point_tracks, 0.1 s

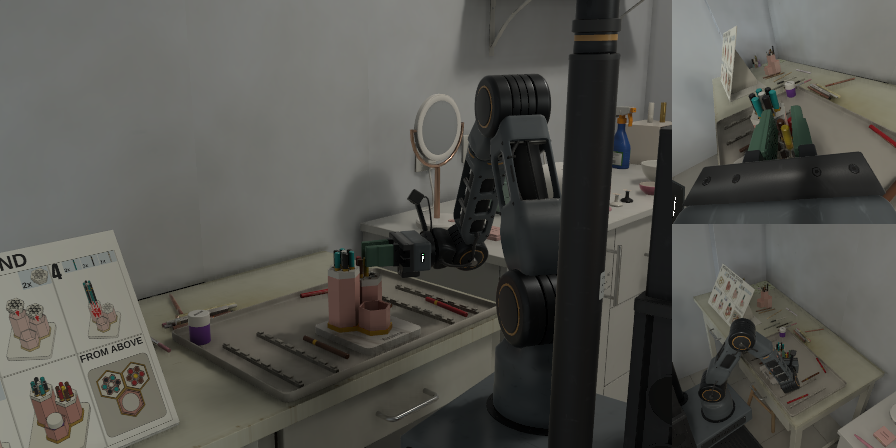R 63 55 1357, -98 7 -19, -20 -24 95, 20. Base. Camera 537, -2 -97 -25
0: (430.6, 248.0, 1.380)
1: (371.5, 255.9, 1.338)
2: (366.2, 249.9, 1.376)
base: (0.000, 0.000, 0.000)

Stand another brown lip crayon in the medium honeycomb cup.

0: (437.9, 242.9, 1.381)
1: (378.5, 251.5, 1.342)
2: (373.7, 246.4, 1.376)
